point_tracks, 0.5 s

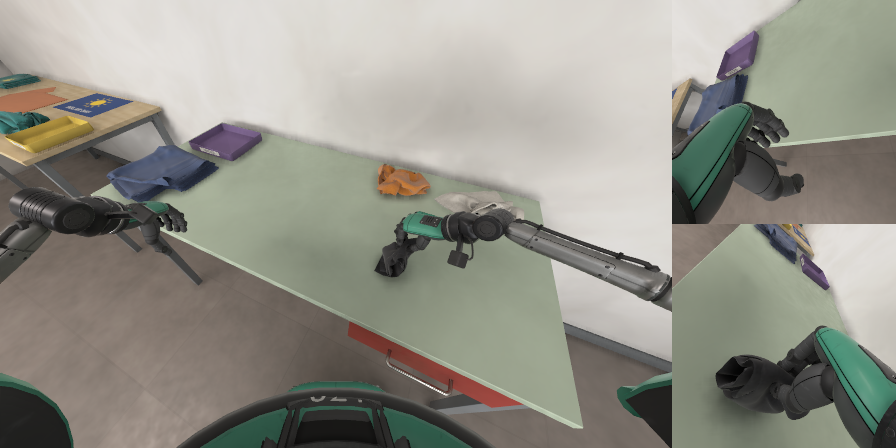R 178 60 599, -15 57 81, -77 -58 27, 3, tips 16 32 124, 22 51 126, 3 51 126, -13 49 123, -28 88 110. L -385 35 533, 0 67 74, 0 74 -67, 52, tips 15 -13 124, 21 -80 125, 4 -81 125, -13 -81 121, -28 -83 110. Base. Head 0 46. Camera 1389, 0 -66 -75
0: (422.2, 219.1, 0.502)
1: (405.2, 248.2, 0.596)
2: (397.8, 242.8, 0.602)
3: (0.016, 0.032, 0.124)
4: (0.022, 0.051, 0.126)
5: (0.003, 0.051, 0.126)
6: (-0.013, 0.049, 0.123)
7: (-0.028, 0.088, 0.110)
10: (140.6, 199.8, 0.444)
11: (165.1, 250.1, 0.508)
12: (180.0, 226.1, 0.557)
13: (0.015, -0.013, 0.124)
14: (0.021, -0.080, 0.125)
15: (0.004, -0.081, 0.125)
16: (-0.013, -0.081, 0.121)
17: (-0.028, -0.083, 0.110)
base: (0.000, 0.000, 0.000)
head: (-0.001, 0.799)

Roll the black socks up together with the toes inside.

0: (407.2, 213.0, 0.512)
1: (395.7, 244.3, 0.602)
2: (389.2, 240.3, 0.608)
3: (0.021, 0.076, 0.100)
4: (0.018, 0.024, 0.112)
5: (0.005, 0.038, 0.118)
6: (-0.013, 0.048, 0.122)
7: (-0.028, 0.089, 0.110)
10: (140.6, 199.9, 0.444)
11: (165.2, 250.1, 0.508)
12: (180.0, 226.2, 0.557)
13: (0.015, -0.012, 0.124)
16: (-0.013, -0.081, 0.122)
head: (0.000, 0.799)
